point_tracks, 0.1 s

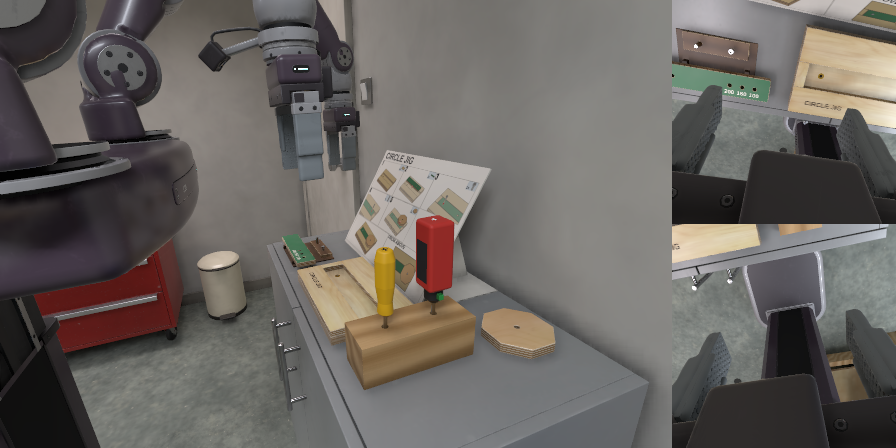R -46 -78 438, 6 95 31, 32 28 -90, 94. L 13 -147 803, 6 95 31, 32 28 -90, 94. Base. Camera 1183, -7 -95 -32
0: (289.8, 62.1, 0.400)
1: (290.7, 158.7, 0.489)
2: (310.9, 169.0, 0.386)
10: (337.3, 108.3, 0.765)
11: (349.1, 164.2, 0.751)
12: (332.9, 158.9, 0.854)
base: (0.000, 0.000, 0.000)

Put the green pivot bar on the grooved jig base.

0: (287.9, 61.7, 0.400)
1: (289.4, 158.4, 0.489)
2: (309.3, 168.7, 0.386)
10: (333.7, 111.8, 0.772)
11: (342.3, 166.7, 0.767)
12: (332.2, 161.9, 0.852)
